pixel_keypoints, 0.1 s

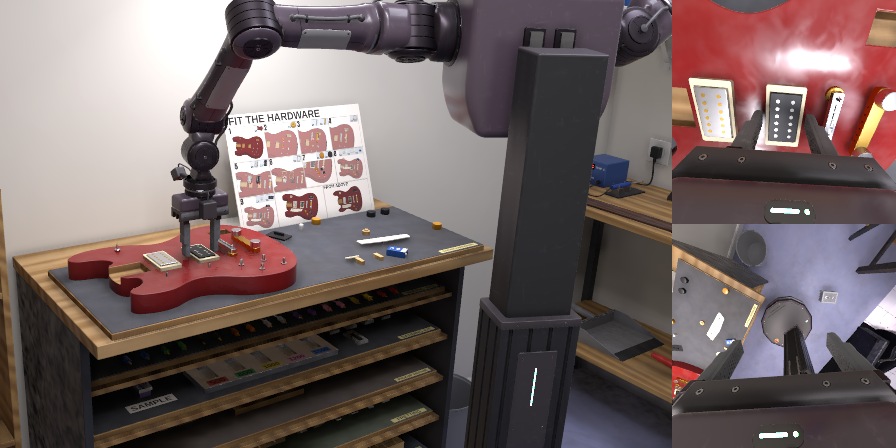R 494 -338 1908, -6 95 32, 94 16 -29, 110. L -289 51 1779, -5 95 32, 81 -15 57, 55. Base. Camera 714, 5 -94 -32

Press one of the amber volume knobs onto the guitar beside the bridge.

R721198500 L368438499381515496356521502
